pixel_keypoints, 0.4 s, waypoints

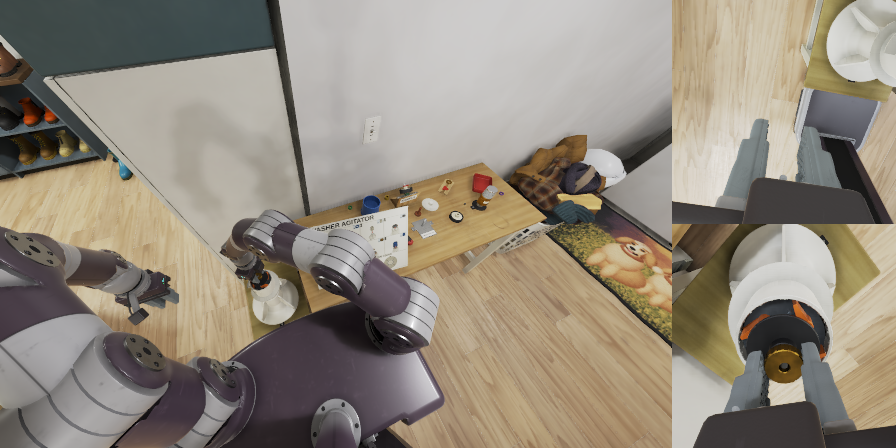R -300 197 854, 0 57 82, -20 80 -56, 29. L -483 220 644, 0 57 82, 93 -30 21, 26. Base. Camera 951, 0 -57 -82

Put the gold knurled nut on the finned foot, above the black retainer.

R411555500423564505418587495 L303591500 B500500500
